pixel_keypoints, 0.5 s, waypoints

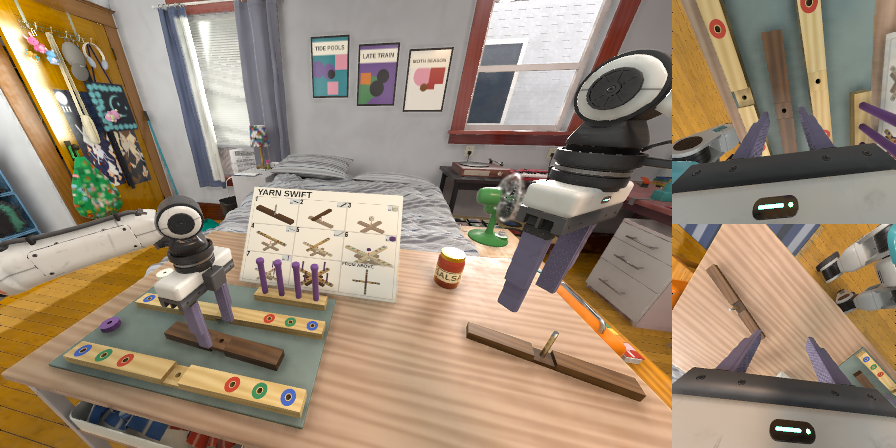R 290 100 335, -1 90 43, -92 17 -36, 84. L -255 222 479, 0 90 43, 26 -41 87, 55. Base. Camera 477, 0 -90 -43

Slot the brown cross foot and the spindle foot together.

R745541677714608667710649637 L366587500393633500367676500 B500500500
